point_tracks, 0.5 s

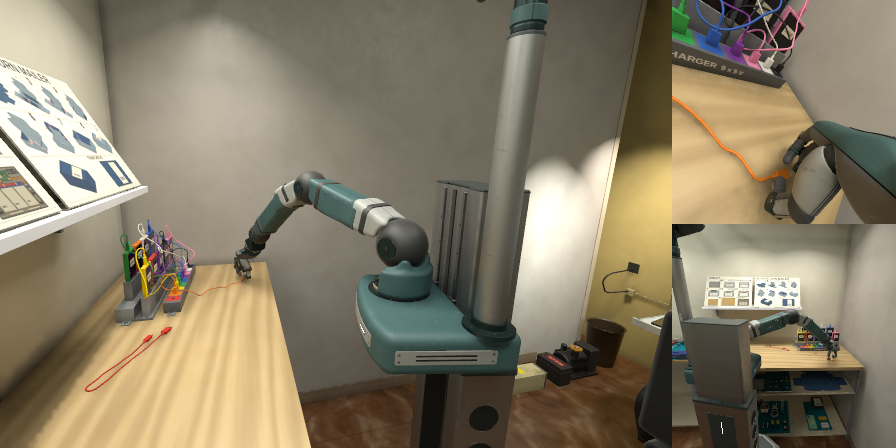R -373 217 1319, -2 97 24, -70 -18 69, 12, tips 17 28 106, 18 65 107, 6 44 74. Base. Camera 501, 3 -98 -20
0: (240.7, 248.5, 1.290)
1: (244.2, 278.1, 1.308)
2: (240.2, 275.8, 1.330)
3: (0.017, 0.028, 0.106)
4: (0.018, 0.065, 0.107)
5: (0.006, 0.044, 0.074)
base: (0.000, 0.000, 0.000)

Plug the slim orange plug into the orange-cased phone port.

0: (239.0, 249.0, 1.282)
1: (244.6, 277.6, 1.311)
2: (240.2, 275.6, 1.329)
3: (0.017, 0.031, 0.105)
4: (0.018, 0.063, 0.106)
5: (0.006, 0.044, 0.072)
